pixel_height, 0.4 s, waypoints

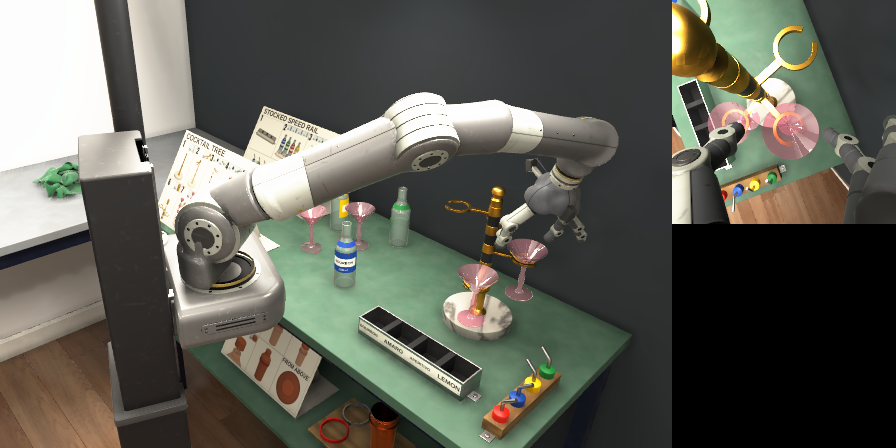R 447 619 1129, -15 94 32, 94 4 33, 106, tips 0 -66 176, 30 124 157, 0 64 178, -30 125 157. Base. Camera 879, 1 47 88, 100 -3 0

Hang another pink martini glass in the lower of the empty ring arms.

R476182354492450495501t500499500i500500500m500500500r500500500 B500500500
